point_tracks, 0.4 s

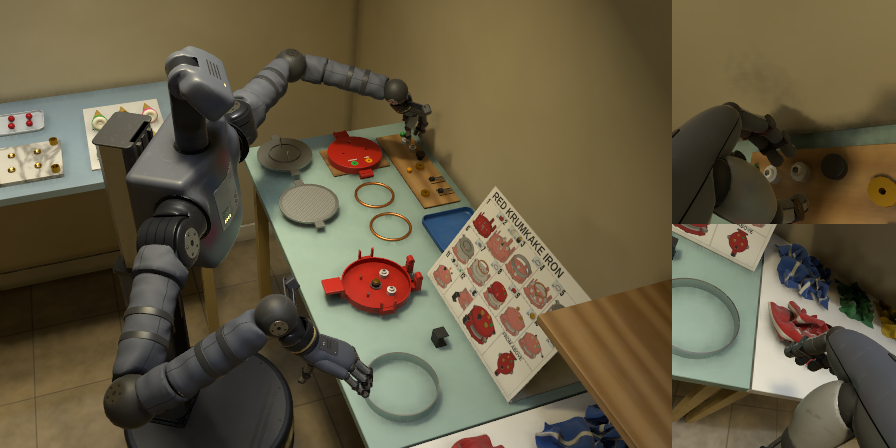R -4 295 1306, -4 75 66, 100 4 1, 96, tips 15 -12 123, 21 106 124, 4 106 125, -13 107 122, -28 104 102. L 243 -277 2163, -4 75 66, -65 48 -59, 34, tips 15 -22 124, 24 -72 125, 6 -71 125, -10 -40 66, -21 -39 59. Base. Camera 1295, 4 -75 -66
0: (335.3, 338.1, 1.227)
1: (302.3, 377.7, 1.305)
2: (363.5, 379.8, 1.307)
3: (0.015, -0.012, 0.123)
4: (0.021, 0.106, 0.124)
5: (0.004, 0.106, 0.125)
6: (-0.013, 0.107, 0.122)
7: (-0.028, 0.104, 0.102)
10: (417.0, 101.5, 2.085)
11: (407.4, 138.2, 2.148)
12: (417.6, 131.2, 2.179)
13: (0.015, -0.022, 0.124)
14: (0.024, -0.072, 0.125)
15: (0.006, -0.071, 0.125)
16: (-0.010, -0.040, 0.066)
17: (-0.021, -0.039, 0.059)
base: (0.000, 0.000, 0.000)

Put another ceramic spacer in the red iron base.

0: (335.3, 338.2, 1.227)
1: (302.4, 377.8, 1.305)
2: (363.6, 379.9, 1.307)
10: (417.4, 101.0, 2.122)
11: (408.0, 137.1, 2.185)
12: (417.8, 130.2, 2.217)
15: (0.007, -0.072, 0.125)
